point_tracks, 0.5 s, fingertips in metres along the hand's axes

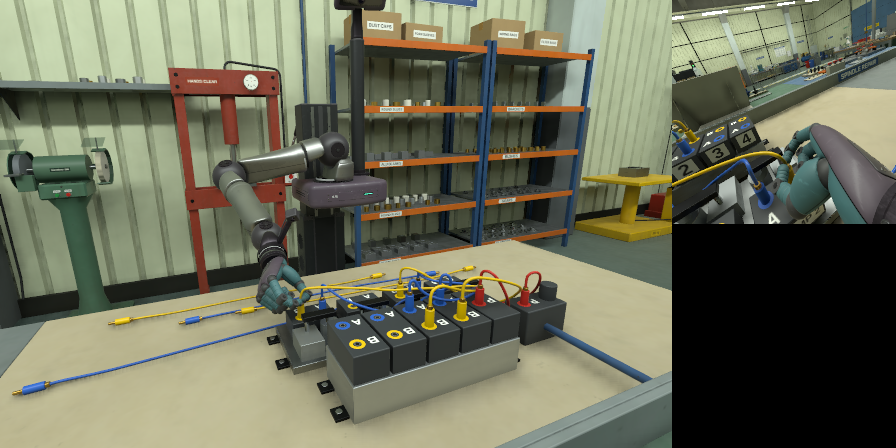R -59 160 669, 71 63 -31, -45 8 -89, 0, tips 21 40 103, 20 56 105, 6 45 63, -10 42 57, -22 41 51. Base. Camera 1212, -3 -97 -25
0: (263.0, 264.8, 0.706)
1: (306.7, 305.3, 0.678)
2: (301.2, 308.4, 0.660)
3 thumb: (0.021, 0.040, 0.103)
4 index: (0.020, 0.056, 0.105)
5 middle: (0.006, 0.045, 0.063)
6 ring: (-0.010, 0.042, 0.057)
7 little: (-0.022, 0.041, 0.051)
base: (0.000, 0.000, 0.000)

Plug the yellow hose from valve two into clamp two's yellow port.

0: (261.0, 262.4, 0.703)
1: (306.8, 301.7, 0.681)
2: (297.6, 306.8, 0.652)
3 thumb: (0.017, 0.027, 0.108)
4 index: (0.017, 0.067, 0.108)
5 middle: (0.006, 0.043, 0.074)
6 ring: (-0.010, 0.040, 0.066)
7 little: (-0.022, 0.040, 0.057)
base: (0.000, 0.000, -0.001)
